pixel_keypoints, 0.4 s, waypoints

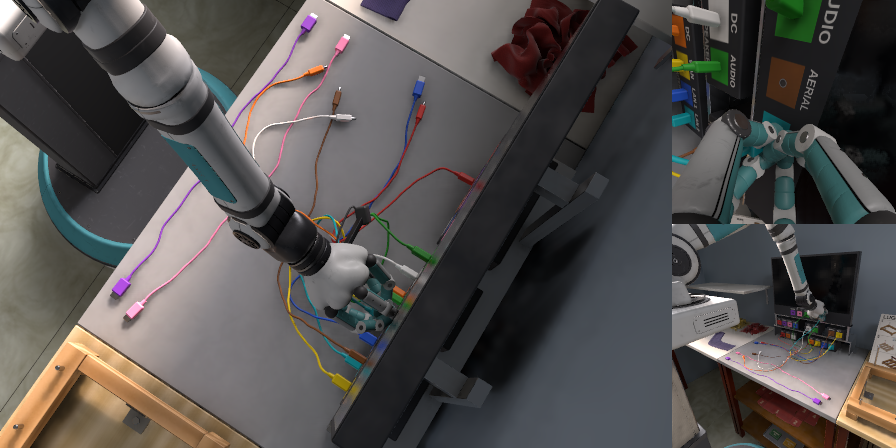R 76 134 1029, 68 58 45, -3 63 -77, 1, tips 0 -14 142, -9 -5 132, 6 -4 139, -1 3 141, -15 4 143. Base. Camera 1274, 1 -22 -98

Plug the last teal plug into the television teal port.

R496569501553625503554648496t500493502i524495512m507514504r492510502l497495500 B500500500
